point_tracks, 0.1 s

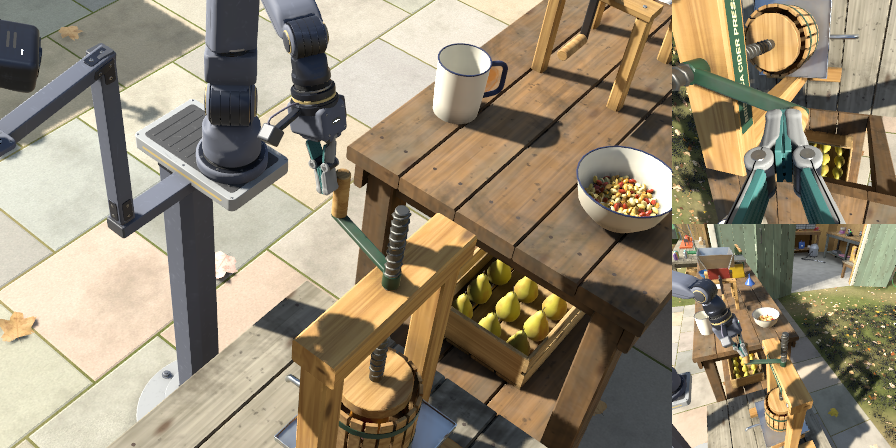R -14 -61 1429, 12 85 51, -75 -25 61, 0. Camera 2193, 6 -69 -72
0: (315.1, 108.4, 1.368)
1: (330.7, 183.5, 1.423)
2: (320.7, 180.5, 1.435)

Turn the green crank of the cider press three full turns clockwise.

0: (345.7, 97.3, 1.390)
1: (360.3, 171.5, 1.445)
2: (349.6, 168.4, 1.458)
